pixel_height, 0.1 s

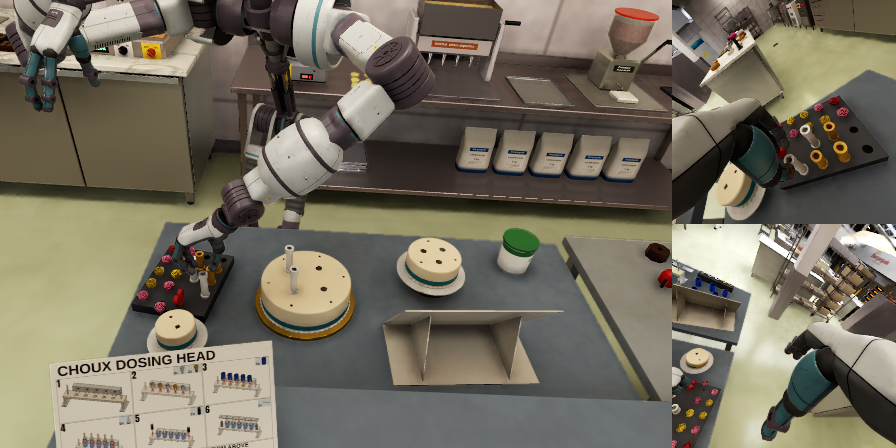R -533 467 1015, 0 100 0, -35 0 -94, 119, tips 21 -14 152, 30 130 154, 6 130 155. L -274 885 945, 1 100 0, 100 -1 0, 28, tips 21 -34 153, 30 -82 154, 6 -82 155. Base. Camera 1021, 5 61 79, 100 -8 0

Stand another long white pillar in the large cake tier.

R069091554500500500500 L202271113500500500500t500500500i500500500m500499500 B500500500
